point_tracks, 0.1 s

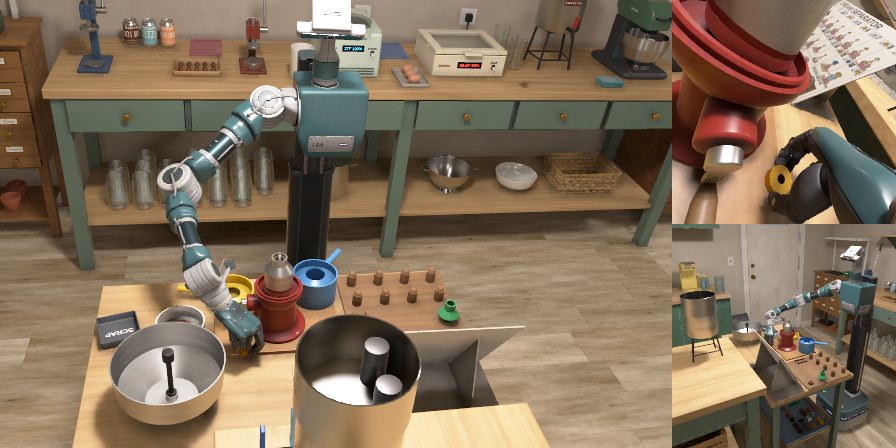R -227 306 1630, -8 83 55, 94 25 -25, 30, tips 14 21 124, 24 66 125, 6 67 125, -10 42 56, -22 42 51. Base. Camera 1209, 8 -83 -56
0: (244.6, 308.8, 1.563)
1: (235.6, 342.0, 1.636)
2: (253.7, 347.9, 1.623)
3: (0.014, 0.021, 0.124)
4: (0.024, 0.066, 0.125)
5: (0.006, 0.067, 0.125)
6: (-0.010, 0.042, 0.056)
7: (-0.022, 0.042, 0.051)
base: (0.000, 0.000, 0.000)

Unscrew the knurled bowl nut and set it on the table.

0: (244.6, 309.6, 1.565)
1: (236.0, 342.8, 1.637)
2: (253.3, 348.5, 1.625)
3: (0.014, 0.020, 0.124)
4: (0.024, 0.067, 0.125)
5: (0.006, 0.068, 0.125)
6: (-0.010, 0.041, 0.056)
7: (-0.021, 0.041, 0.051)
